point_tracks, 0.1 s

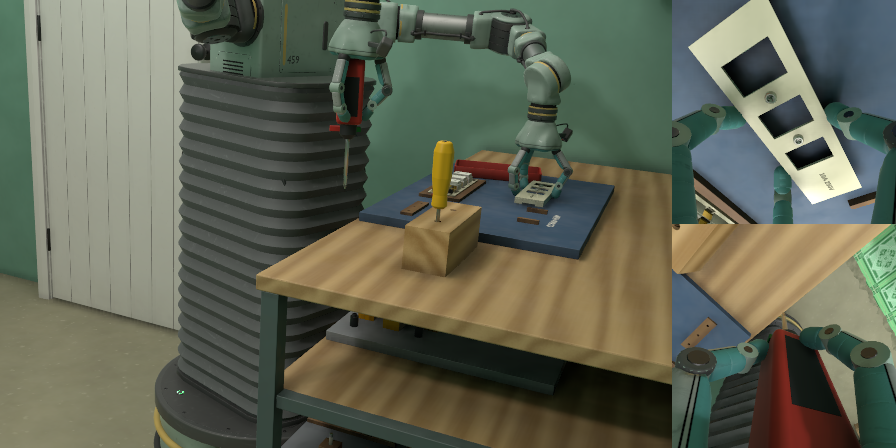R 25 -187 1270, -10 96 28, -99 -12 5, 37, tips 0 -23 144, 29 7 146, -21 16 146. L 419 -73 1628, -6 96 27, 91 16 -39, 74, tips 0 47 144, 37 -23 143, -38 -23 143. Base. Camera 1180, 6 -96 -27
0: (358.2, 37.3, 1.237)
1: (367.1, 112.9, 1.269)
2: (333.3, 109.0, 1.272)
3: (0.000, -0.023, 0.144)
4: (0.029, 0.007, 0.146)
5: (-0.021, 0.016, 0.146)
10: (538.7, 133.1, 1.595)
11: (553.7, 192.2, 1.609)
12: (509.4, 185.7, 1.646)
13: (0.000, 0.047, 0.144)
14: (0.037, -0.023, 0.143)
15: (-0.038, -0.023, 0.143)
base: (0.000, 0.000, 0.000)

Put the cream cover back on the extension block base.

0: (358.3, 36.6, 1.237)
1: (362.6, 111.7, 1.269)
2: (337.8, 108.9, 1.271)
3: (0.000, 0.002, 0.131)
4: (-0.009, -0.009, 0.123)
5: (0.014, -0.002, 0.122)
10: (538.6, 132.9, 1.595)
11: (549.5, 191.4, 1.613)
12: (513.4, 186.1, 1.642)
13: (0.000, 0.033, 0.144)
14: (0.026, -0.013, 0.144)
15: (-0.025, -0.013, 0.144)
